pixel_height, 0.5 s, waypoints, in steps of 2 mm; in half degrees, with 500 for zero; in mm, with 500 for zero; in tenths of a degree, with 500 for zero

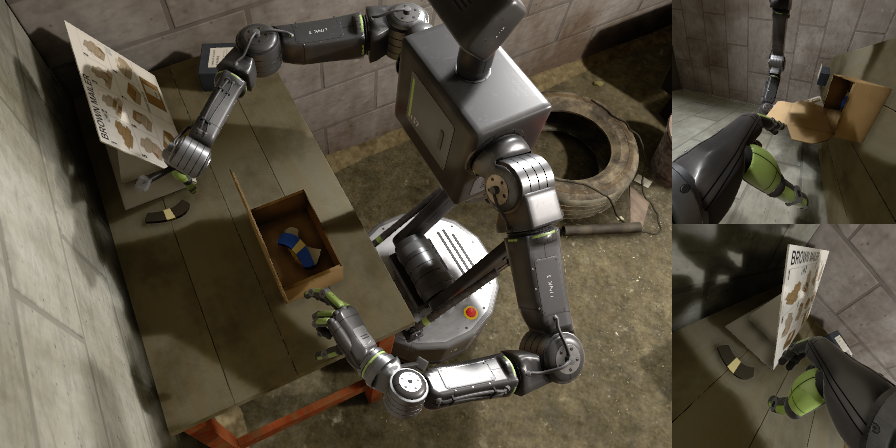R -376 1048 711, 0 100 1, -57 -1 82, 50, tips 15 15 125, 24 80 126, 6 79 126, -10 40 66, -22 39 59. L -63 1006 343, -79 56 24, 10 50 -86, 96, tips 15 12 123, 24 -106 124, 6 -106 125, -10 -40 67, -22 -39 60. Base. Camera 1995, -2 87 49, 100 2 0

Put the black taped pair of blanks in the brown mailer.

R184178474500500500501t500500500i500500500m500500500r500500500l500500499 L316324495500500500500t500500500i500501500m500500500r500500500l500500500 B547495502
